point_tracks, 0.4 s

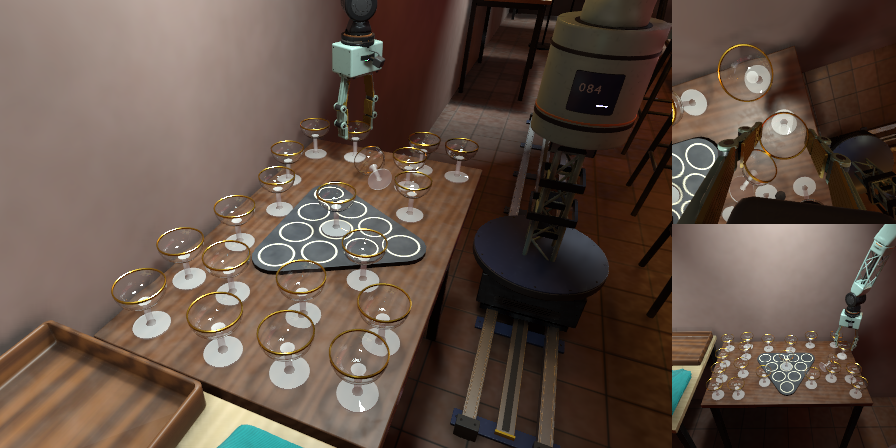R 59 -291 1373, 0 82 57, 75 -38 54, 88. Base. Camera 647, 0 -82 -57
0: (355.7, 85.5, 1.304)
1: (341.5, 130.3, 1.344)
2: (367.7, 120.7, 1.402)
base: (0.000, 0.000, 0.000)

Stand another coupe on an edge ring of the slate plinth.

0: (355.8, 82.1, 1.299)
1: (342.7, 126.8, 1.341)
2: (366.7, 118.1, 1.394)
